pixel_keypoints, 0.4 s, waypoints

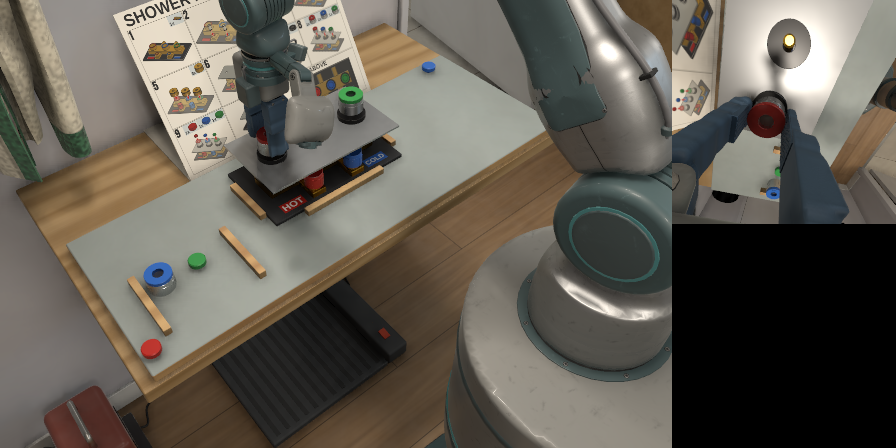R -94 -125 1006, 4 68 73, 61 56 -56, 40. Camera 773, -4 -68 -73

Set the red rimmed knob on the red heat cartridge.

R431287501428366504454400496
